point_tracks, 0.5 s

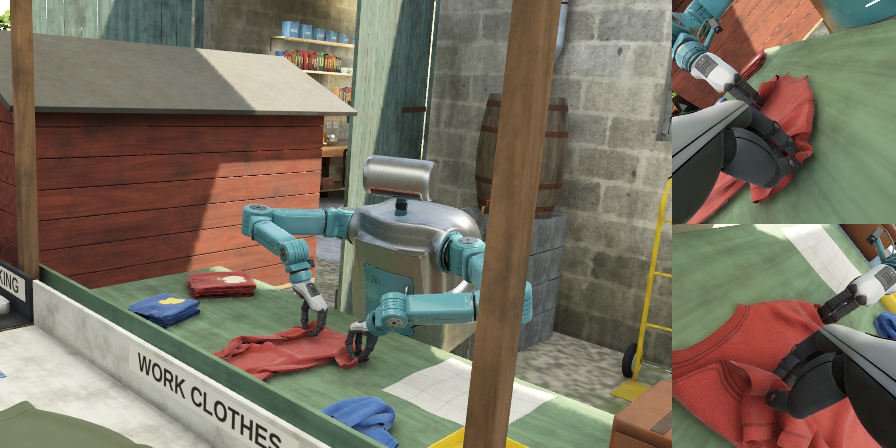R -75 295 1921, -22 92 33, 72 38 -58, 15, tips 15 32 124, 21 61 125, 4 62 125. L 60 351 1783, -16 93 33, 58 35 -73, 0, tips 17 -44 122, 25 -56 125, 5 -53 123. Base. Camera 718, 6 -98 -20
0: (317.4, 290.2, 1.881)
1: (304.1, 325.0, 1.931)
2: (312.7, 330.8, 1.911)
3: (0.015, 0.032, 0.124)
4: (0.021, 0.061, 0.125)
5: (0.004, 0.062, 0.125)
10: (365.8, 316.4, 1.744)
11: (360.3, 359.1, 1.775)
12: (355.7, 355.3, 1.790)
13: (0.017, -0.044, 0.122)
14: (0.025, -0.056, 0.125)
15: (0.005, -0.053, 0.123)
base: (0.000, 0.000, 0.000)

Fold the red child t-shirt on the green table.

0: (318.3, 289.5, 1.878)
1: (305.8, 325.4, 1.926)
2: (317.2, 331.9, 1.899)
3: (0.015, 0.027, 0.124)
4: (0.021, 0.067, 0.125)
5: (0.004, 0.067, 0.125)
10: (365.8, 316.6, 1.744)
11: (360.3, 359.3, 1.775)
12: (355.7, 355.5, 1.790)
13: (0.018, -0.063, 0.113)
14: (0.020, -0.040, 0.118)
15: (0.005, -0.049, 0.121)
